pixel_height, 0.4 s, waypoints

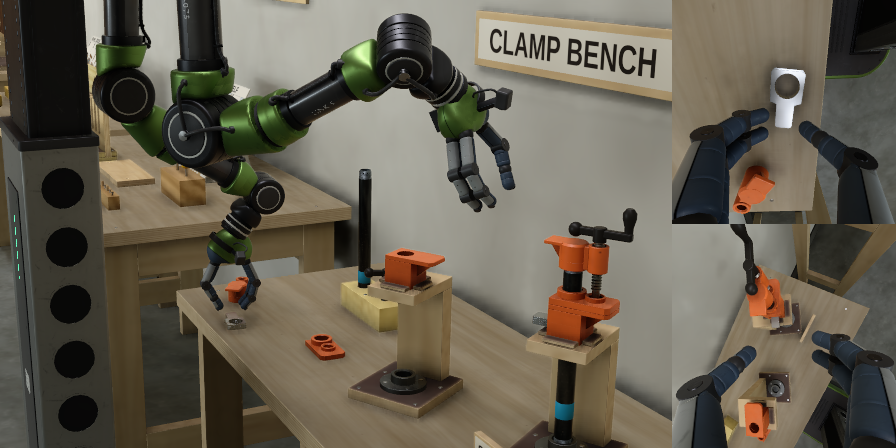R 220 321 1388, 41 91 -11, -56 15 -82, 61, tips 0 -40 146, 12 38 147, -12 38 147. L -213 696 1985, 0 100 0, -96 0 -29, 32, tips 0 25 145, 12 -24 146, -12 -24 146. Base. Camera 736, 0 26 97, 100 0 0

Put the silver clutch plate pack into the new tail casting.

R493188414500500500501t500500500i500500500m500500500 L231312016500500500501t500500500i500500500m500500500 B500500500
